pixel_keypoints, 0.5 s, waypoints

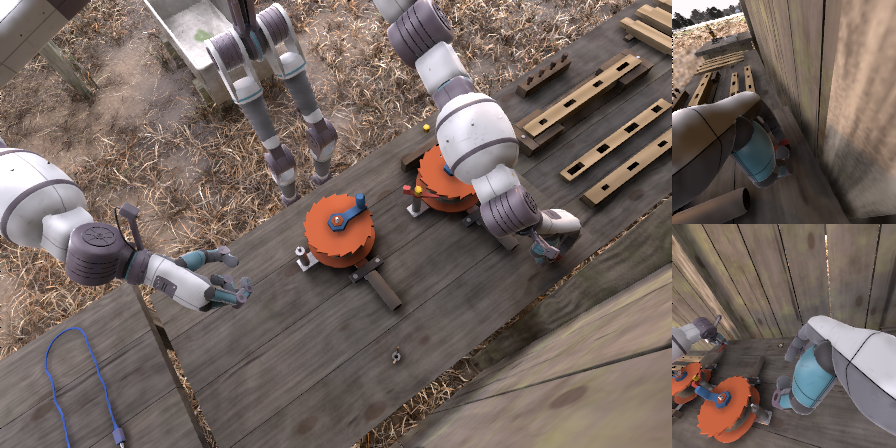R -180 93 765, 69 -11 72, 56 70 -43, 16, tips 24 32 133, 26 84 135, 9 54 93. L 507 75 917, 29 67 68, -83 53 -16, 0, tips 24 -43 133, 28 -72 135, 9 -54 83. Base. Camera 910, -11 -45 -88

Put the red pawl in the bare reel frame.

R348590499402557502412582498t500500500i500500500m500500500 L715480464704541466713533466t501496498i501505498m500499496 B500500500
